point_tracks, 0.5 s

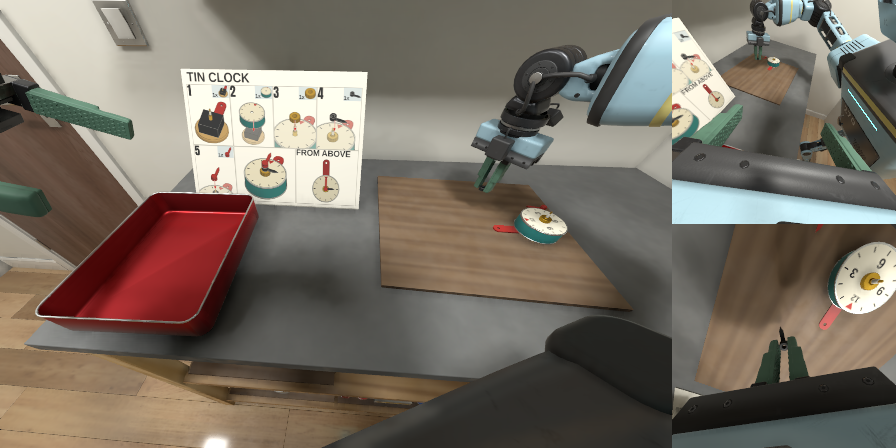R 332 -89 499, 0 70 72, 57 59 -57, 12. L -223 -60 194, 91 21 37, 11 72 -69, 110. Base. Camera 1237, 0 -70 -71
0: (515.1, 129.4, 0.413)
1: (477.2, 179.6, 0.508)
2: (490.8, 186.6, 0.490)
10: (-160.0, 96.0, 0.150)
11: (11.2, 203.3, 0.149)
12: (119.1, 123.1, 0.239)
base: (0.000, 0.000, 0.000)

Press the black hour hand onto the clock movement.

0: (586.2, 133.5, 0.367)
1: (533.0, 191.1, 0.455)
2: (544.4, 193.1, 0.450)
10: (-159.3, 96.3, 0.150)
11: (11.7, 203.5, 0.149)
12: (119.3, 123.3, 0.239)
